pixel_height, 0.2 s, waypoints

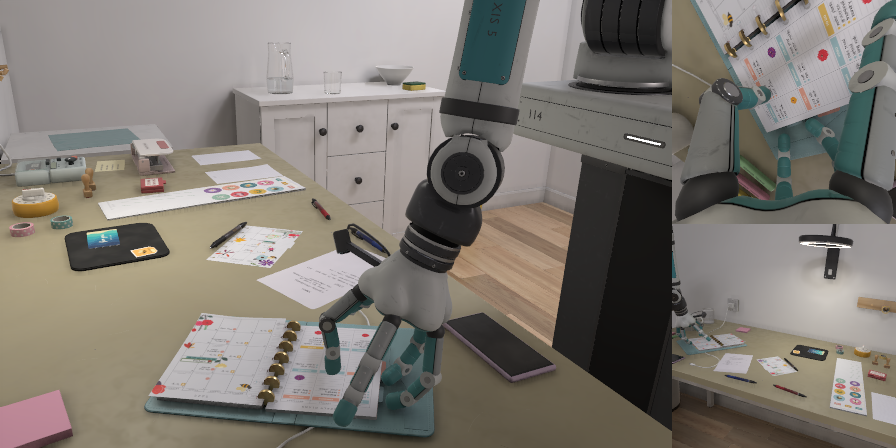R 39 385 549, -37 93 -6, 93 37 -2, 60, tips 0 -38 146, 112 -36 130, 22 30 147, -23 31 147, -112 -37 130. Camera 418, 0 35 94, 100 -1 0

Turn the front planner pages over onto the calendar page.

R366374033494498501501t500500500i502499498m500500500r500501500l500500500
